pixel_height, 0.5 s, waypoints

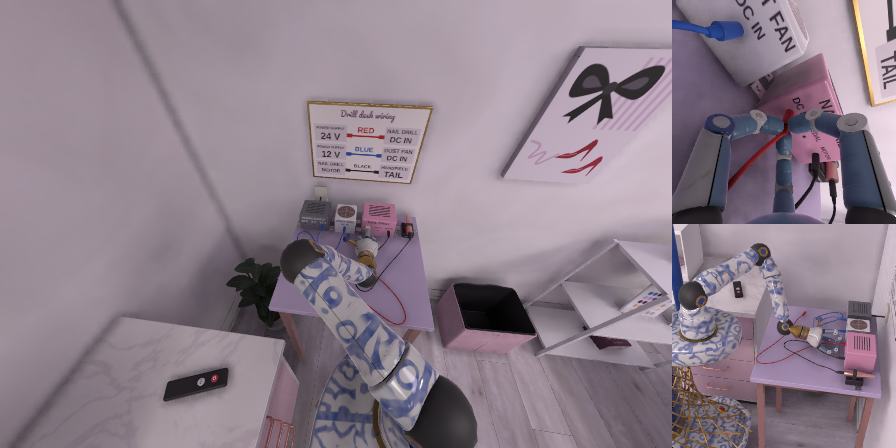R 131 706 630, 13 24 96, 87 -50 0, 6, tips 0 -9 132, 12 7 132, -9 5 133. Base. Head 4 46. Camera 744, 0 72 70, 100 0 0

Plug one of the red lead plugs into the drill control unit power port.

R366233040500500500519t500489500i506504500m492505499 B500500500
